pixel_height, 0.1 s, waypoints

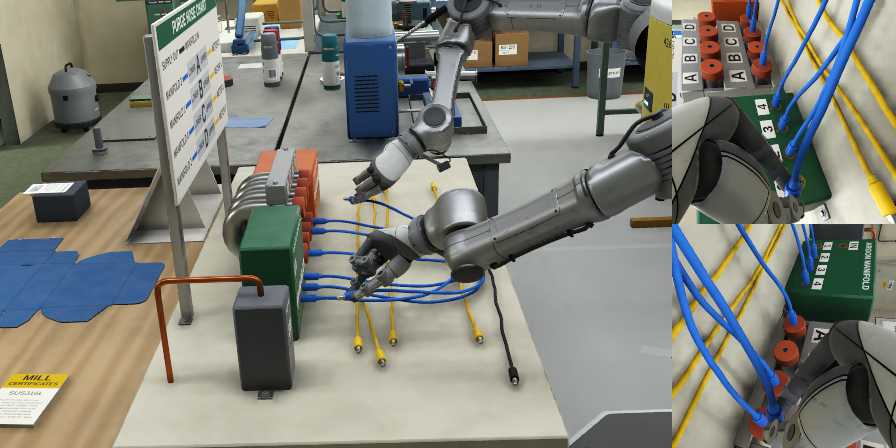R 14 629 1725, -72 62 29, -35 3 -93, 1, tips 16 38 134, 17 62 135, 7 49 68, -11 47 60. L -1 629 1265, -73 64 -24, 29 -3 -96, 1, tips 17 -38 134, 17 -62 135, 7 -48 67, -12 -47 60. Base. Camera 724, -2 37 93, 100 5 0

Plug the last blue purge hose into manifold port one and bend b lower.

R339213090500473498499t502530487i506471485m500500500r500500500 L335288090500526498499t504471487i506529486m500500501r500500500 B501500500
